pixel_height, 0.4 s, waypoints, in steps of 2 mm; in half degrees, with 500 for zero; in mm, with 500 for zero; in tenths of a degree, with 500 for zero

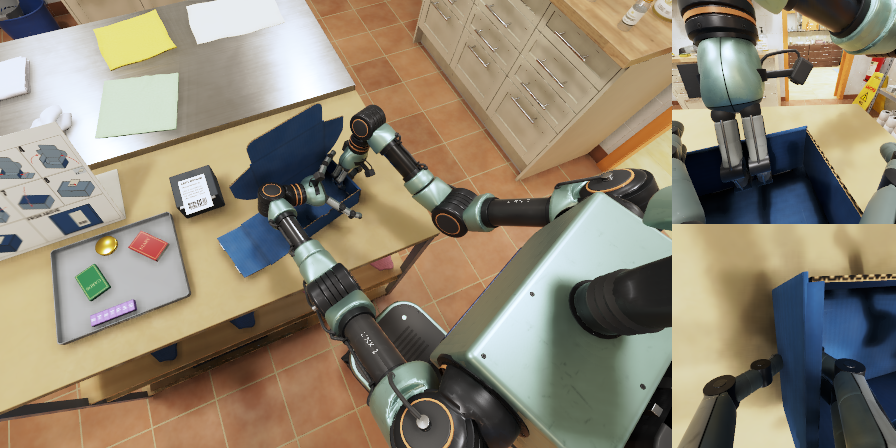R 41 872 534, -22 96 -15, -76 -26 -59, 3, tips 0 -8 142, 12 12 145, -12 13 145. L 51 814 492, 87 29 39, 38 9 -92, 126, tips 0 102 126, 12 -102 129, -12 -103 128. Base. Camera 1780, 2 91 41, 100 -2 0

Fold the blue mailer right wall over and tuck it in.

R342182452504501493497t500504499i500495498m500492497 L347187473490499498500t500500500i500500500m500501501 B500500500
